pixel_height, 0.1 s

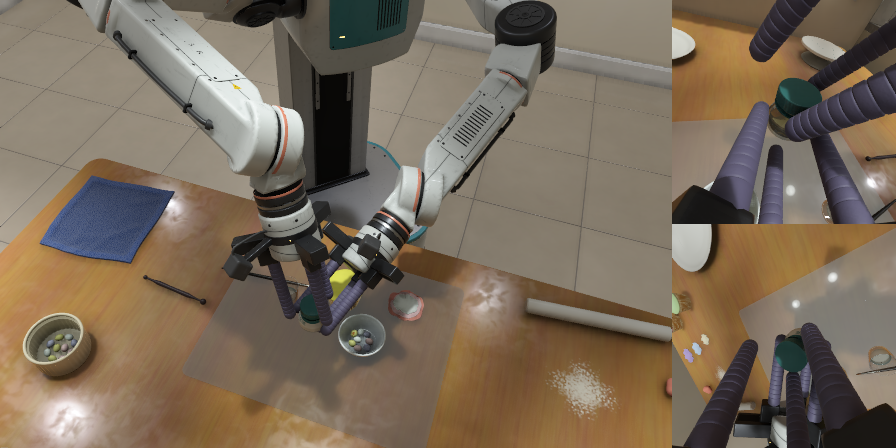R -26 653 412, 23 90 -37, -97 22 -8, 54. L -24 705 422, -63 34 -70, -76 -47 45, 46. Camera 815, 0 76 65, 100 -1 0

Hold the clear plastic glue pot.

R313305161515500509500 L315319110500500500491
